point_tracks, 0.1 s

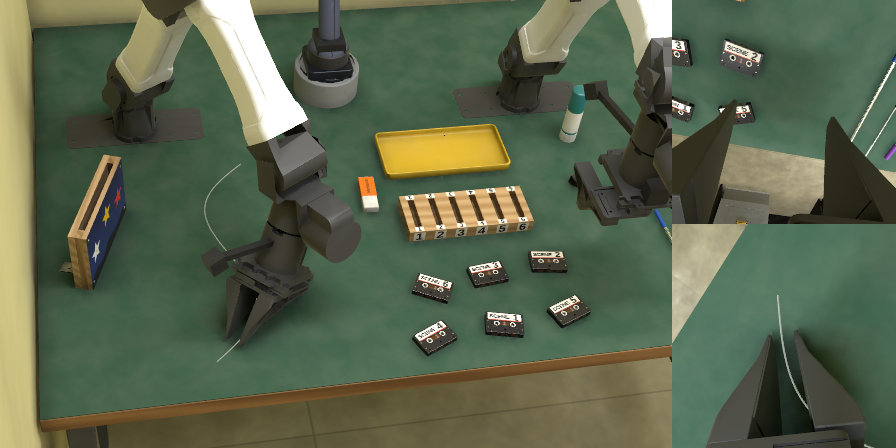R -124 139 1409, -32 89 33, -84 -42 34, 18. L 357 -34 1465, -9 67 74, 97 -9 20, 75. Camera 1150, 7 -68 -73
0: (264.4, 248.9, 1.370)
1: (248.3, 340.1, 1.403)
2: (223.9, 326.2, 1.416)
10: (634.1, 130.1, 1.376)
11: (641.1, 194.1, 1.474)
12: (573.9, 200.4, 1.455)

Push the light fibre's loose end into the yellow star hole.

0: (265.2, 248.9, 1.371)
1: (248.4, 340.1, 1.403)
2: (223.9, 326.2, 1.416)
10: (634.0, 130.2, 1.376)
11: (641.0, 194.1, 1.474)
12: (573.8, 200.4, 1.455)
